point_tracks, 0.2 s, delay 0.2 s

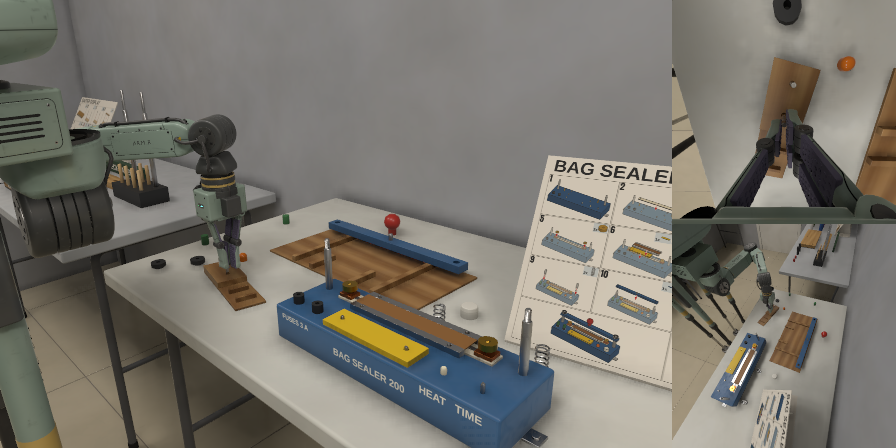R -214 69 1063, 4 94 34, 73 -26 63, 5. Base. Camera 462, -4 -94 -33
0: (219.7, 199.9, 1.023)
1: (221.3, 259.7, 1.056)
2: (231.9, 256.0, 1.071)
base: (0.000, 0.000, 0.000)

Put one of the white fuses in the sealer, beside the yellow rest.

0: (233.2, 180.5, 0.959)
1: (235.5, 244.6, 0.992)
2: (244.7, 241.5, 1.005)
